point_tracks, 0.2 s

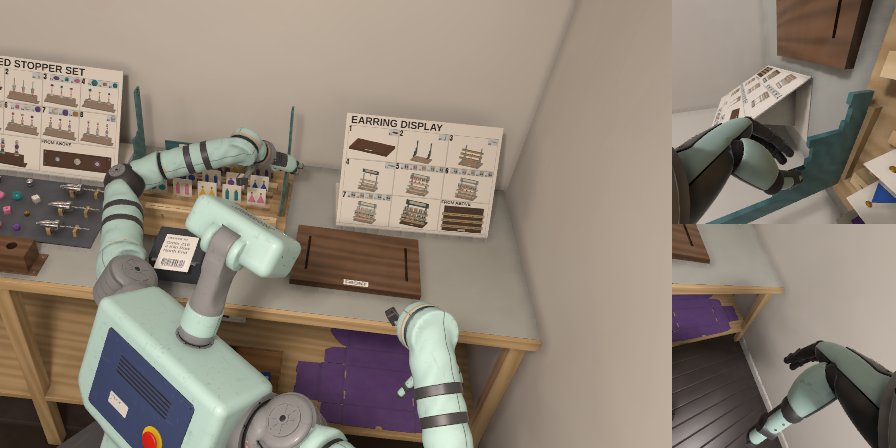R 153 290 1065, -36 76 54, 87 6 49, 81, tips 13 -10 103, 18 89 104, 3 90 105. L -131 -145 1629, -4 7 100, -99 -12 -3, 18, tips 12 -24 104, 18 -54 105, 4 -54 105. Base. Camera 1089, 11 -75 -65
0: (455.5, 345.2, 1.000)
1: (399.7, 392.4, 1.041)
2: (446.3, 388.2, 1.089)
3: (0.013, -0.010, 0.103)
4: (0.018, 0.089, 0.104)
5: (0.003, 0.090, 0.105)
10: (283.7, 160.5, 1.509)
11: (278.4, 167.4, 1.628)
12: (292.5, 169.2, 1.629)
13: (0.012, -0.024, 0.104)
14: (0.018, -0.054, 0.105)
15: (0.004, -0.054, 0.105)
base: (0.000, 0.000, 0.000)

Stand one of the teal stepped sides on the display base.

0: (455.6, 345.2, 1.000)
1: (399.7, 392.4, 1.041)
2: (446.3, 388.3, 1.089)
10: (283.8, 161.8, 1.529)
11: (278.6, 168.4, 1.648)
12: (292.5, 170.1, 1.649)
13: (0.012, -0.024, 0.105)
14: (0.018, -0.055, 0.106)
